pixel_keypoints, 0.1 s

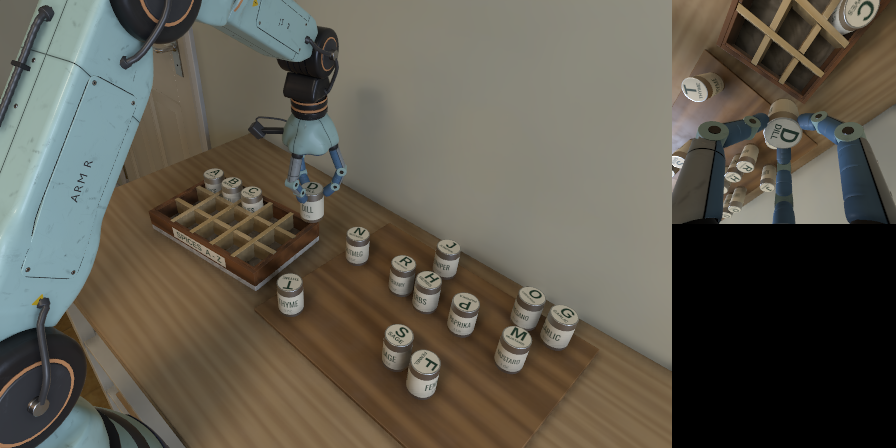R -44 -65 918, -1 78 62, 53 -52 67, 38, tips 0 -28 146, 23 13 146, -23 13 146. Base. Camera 678, 1 -78 -62

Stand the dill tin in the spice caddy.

R451345529447439534463424520t500517493i480488490m521487489
